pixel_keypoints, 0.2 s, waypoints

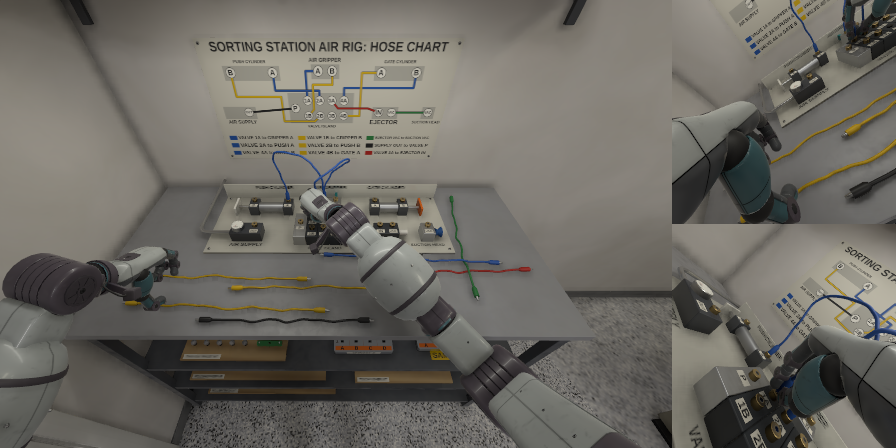R -70 -35 869, -6 20 98, -58 -81 13, 0, tips 19 53 152, 38 68 156, 8 62 153. L -417 155 660, 0 67 74, -1 74 -67, 35, tips 23 -20 140, 23 -96 141, 9 -54 93. Base. Head 0 45. Camera 664, 0 -71 -71

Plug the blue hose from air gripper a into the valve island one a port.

R477469510479488509476481508t508533483i491477490m498484491 L307549503328606502337576502t500500500i500500500m500500500 B500500500
